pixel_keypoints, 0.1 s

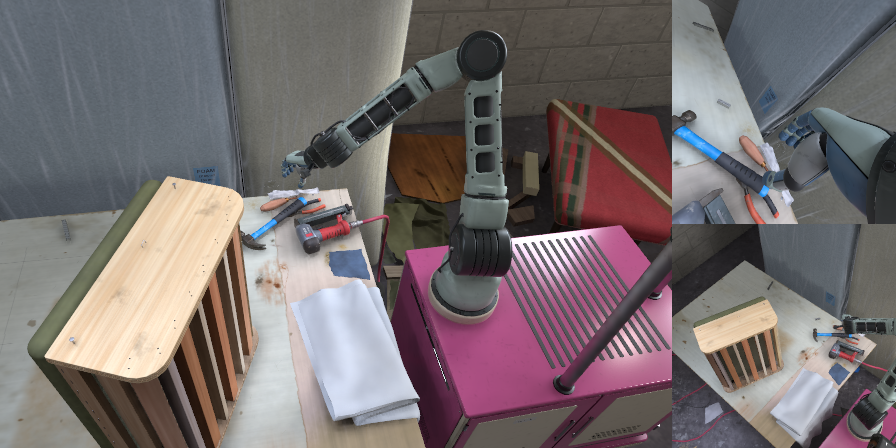R -125 -131 1488, -17 64 75, -73 -59 34, 46, tips 12 10 104, 18 68 105, 3 69 105, -10 69 102, -23 70 92. Camera 1167, 5 -68 -73

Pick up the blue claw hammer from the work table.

R455406528460455531447439529t500500500i500500500m500499499r500500500
